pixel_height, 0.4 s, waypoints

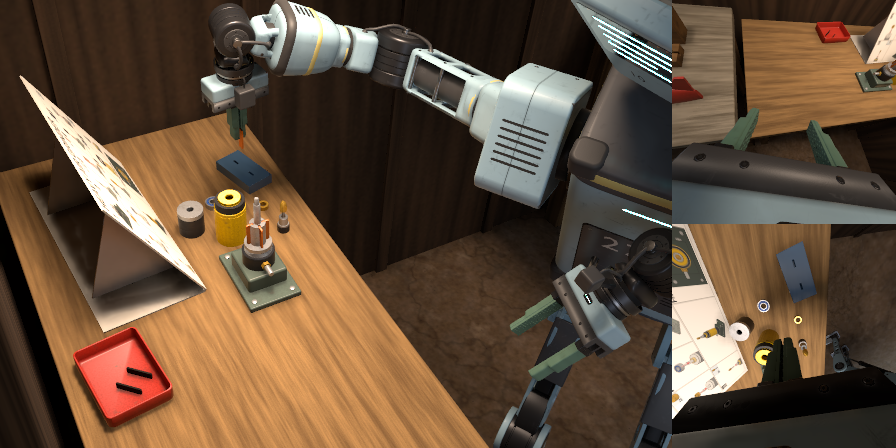R -147 889 1200, 0 100 0, 82 -1 57, 2. L 297 852 678, -70 70 -12, -16 1 99, 68. Base. Camera 1078, 3 68 73, 100 -4 0

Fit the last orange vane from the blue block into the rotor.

R246170212500519500498 L529348226 B500500500
